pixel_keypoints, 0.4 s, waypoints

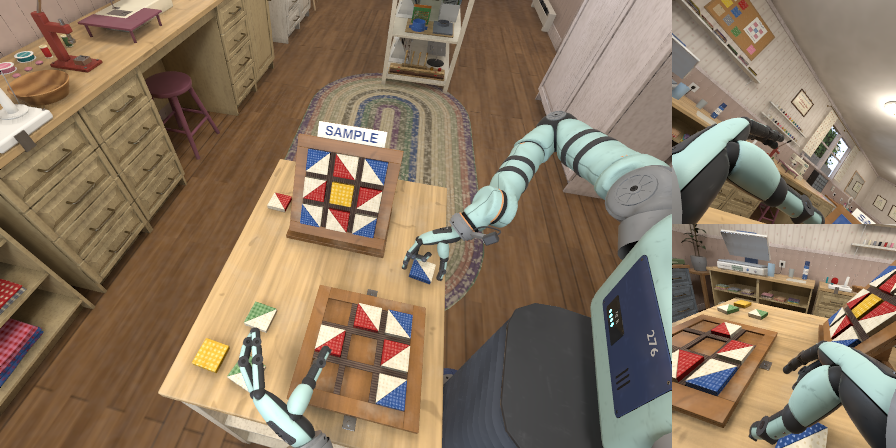R 194 104 743, -23 94 26, -94 -28 19, 45, tips 13 0 105, 13 78 105, 6 37 62. L -62 163 447, 17 -84 52, 94 30 17, 81, tips 13 10 103, 18 -89 104, 3 -89 105. Base. Camera 705, 3 -64 -77

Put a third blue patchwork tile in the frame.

R606485562604562559574547563t500500500i500500500m500500500 L428836500 B500500500
